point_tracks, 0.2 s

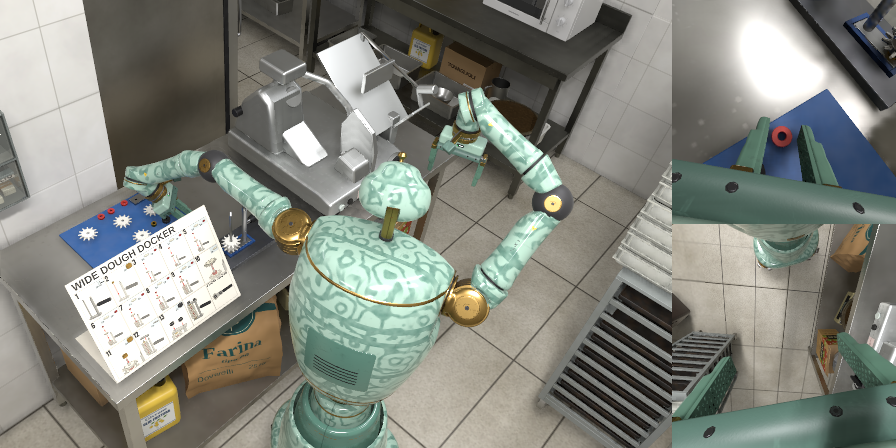R 304 -133 1650, -11 70 71, -91 -36 21, 110. L -476 -24 2037, 58 54 60, 7 71 -70, 31. Base. Camera 1498, 11 -70 -71
0: (463.5, 135.2, 1.565)
1: (475.7, 180.6, 1.636)
2: (428.3, 163.4, 1.664)
10: (158.9, 194.3, 1.964)
11: (186.2, 221.2, 2.019)
12: (187.7, 210.0, 2.055)
base: (0.000, 0.000, 0.000)

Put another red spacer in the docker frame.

0: (463.5, 135.2, 1.565)
1: (475.7, 180.6, 1.636)
2: (428.4, 163.4, 1.664)
10: (159.0, 194.7, 1.966)
11: (186.2, 221.5, 2.021)
12: (187.7, 210.4, 2.057)
